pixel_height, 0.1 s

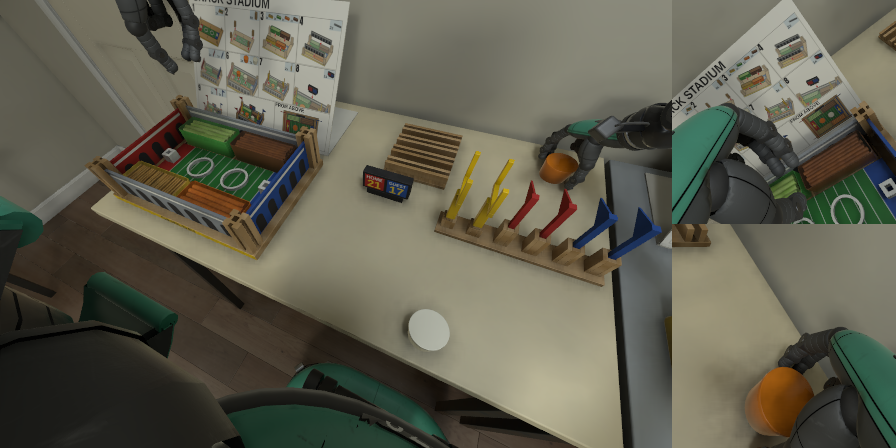R 438 437 418, -1 100 0, -8 0 100, 74, tips 15 2 125, 23 92 125, 6 91 125, -10 40 66, -21 39 60. L -230 168 408, 1 100 -3, -44 -2 -90, 22, tips 15 -28 124, 24 -65 126, 6 -65 126, -10 -40 66, -21 -39 59. Base. Head 26 48. Camera 460, -5 82 56, 100 7 0

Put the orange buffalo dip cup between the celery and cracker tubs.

R557167024500500500495t500504500i500494500m500495500r500500499l500500500 L178055292500500500501t500500500i500500500m500500500r500500500l500500500 B500500500
